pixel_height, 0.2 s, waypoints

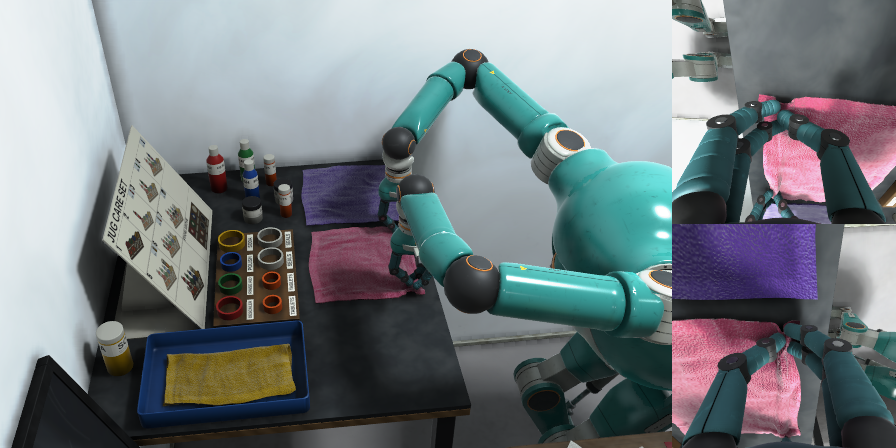R 120 1090 1385, 2 100 0, 99 -2 10, 0, tips 0 -6 147, 12 8 148, -12 10 147. L 131 1072 1175, -1 100 1, -100 -1 -10, 0, tips 0 1 143, 12 -12 145, -12 -3 146. Base. Camera 1110, -2 61 79, 100 3 0

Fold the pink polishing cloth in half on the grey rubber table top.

R397226019500500500501t500516491i500486494m500487494 L409279037500500500513t500517502i500493501m500485501 B500500500
